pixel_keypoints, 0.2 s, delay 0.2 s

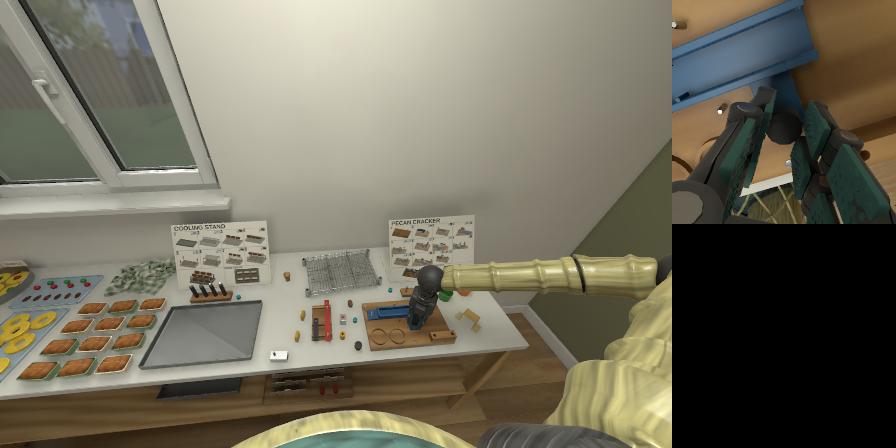R 305 360 850, 0 81 59, 85 31 -43, 24. Base. Camera 867, 0 -80 -60

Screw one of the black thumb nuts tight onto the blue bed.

R586611501575635501583644501 B500500500
